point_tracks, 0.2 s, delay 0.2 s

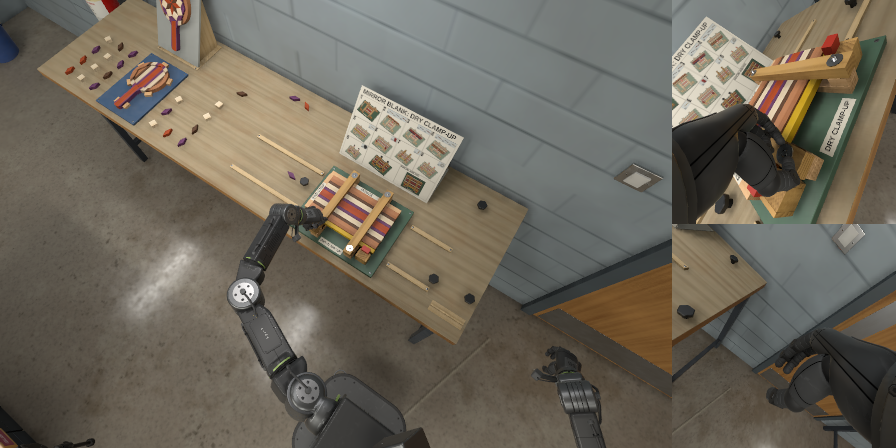R 592 384 1056, 0 40 92, 57 -75 33, 27, tips 12 20 104, 20 59 105, 5 59 105, -8 34 56, -18 33 50. L -74 9 1380, 0 39 92, -90 40 -17, 9, tips 14 -24 91, 15 -55 91, 5 -36 57, -8 -35 51, -18 -33 46. Base. Camera 1355, 0 -39 -92
0: (571.9, 357.5, 0.946)
1: (544.0, 368.1, 1.048)
2: (550.4, 353.4, 1.064)
3: (0.012, 0.020, 0.104)
4: (0.020, 0.059, 0.105)
5: (0.005, 0.059, 0.105)
6: (-0.008, 0.034, 0.056)
7: (-0.018, 0.033, 0.050)
10: (312.8, 211.6, 1.270)
11: (311.1, 227.0, 1.378)
12: (318.4, 223.8, 1.383)
13: (0.014, -0.024, 0.091)
14: (0.015, -0.055, 0.091)
15: (0.005, -0.036, 0.057)
16: (-0.008, -0.035, 0.051)
17: (-0.018, -0.033, 0.046)
base: (0.000, 0.000, 0.000)

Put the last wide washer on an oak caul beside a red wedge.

0: (572.0, 357.6, 0.946)
1: (544.1, 368.1, 1.048)
2: (550.4, 353.5, 1.063)
3: (0.013, 0.020, 0.104)
10: (313.0, 212.1, 1.274)
11: (311.6, 227.3, 1.382)
12: (318.1, 224.4, 1.387)
13: (0.014, -0.026, 0.090)
14: (0.014, -0.053, 0.091)
